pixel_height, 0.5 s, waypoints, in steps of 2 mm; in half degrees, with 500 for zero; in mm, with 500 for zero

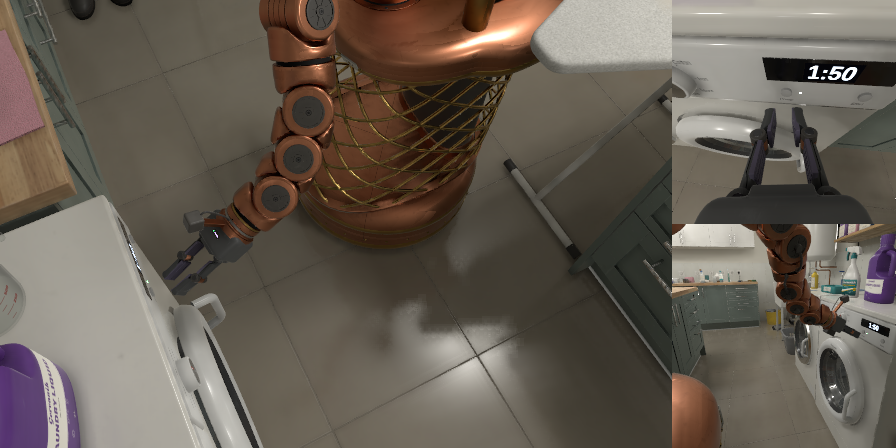R -253 914 359, -73 48 -48, -55 -1 83, 21. Camera 1673, 0 89 45, 100 0 0

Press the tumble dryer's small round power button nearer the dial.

R224257384522486470562
